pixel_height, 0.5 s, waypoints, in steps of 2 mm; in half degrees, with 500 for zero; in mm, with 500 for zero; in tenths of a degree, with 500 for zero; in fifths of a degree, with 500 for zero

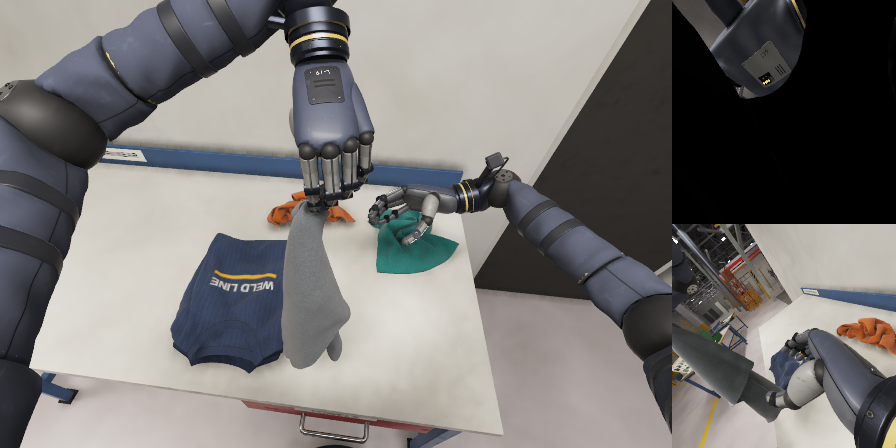R 104 445 384, -69 33 -65, -69 -2 72, 68, tips 15 5 124, 21 88 125, 4 89 125, -13 89 122, -27 87 110. L -21 251 269, 1 100 -5, -17 5 99, 0, tips 22 -44 122, 21 -61 127, 4 -52 124, -12 -50 122, -27 -53 110. Base. Head 6 49. Camera 1604, 0 75 66, 100 0 0

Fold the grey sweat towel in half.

R364224582512474492503t500498500i500502500m500501500r500501500l499505498 L317192677500500500500t495486494i499515494m500501499r500500500l500500500 B500500500 E500500
